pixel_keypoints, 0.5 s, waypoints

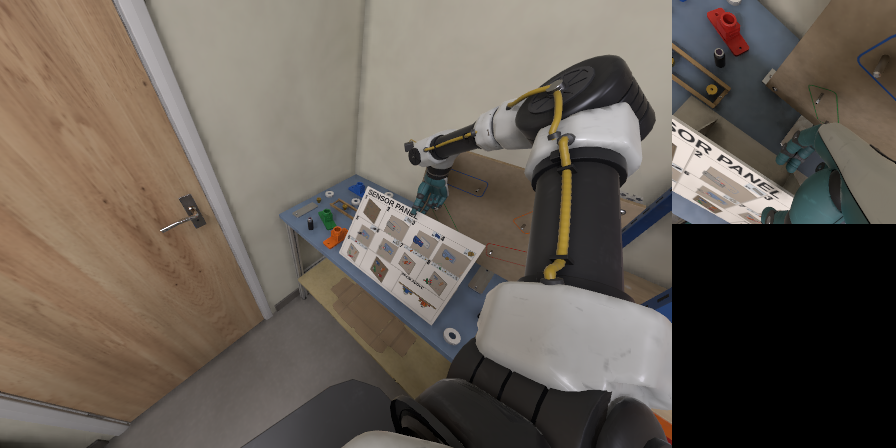R 267 -41 732, -36 88 32, 62 -3 78, 46, tips 15 16 124, 24 78 125, 6 77 125, -10 40 67, -22 39 59. Base. Head -30 42. Camera 1544, 0 -74 -67

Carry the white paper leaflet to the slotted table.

R596435508573486502581486512t500500500i500499500m500500500r500500499l501500501 B500500500
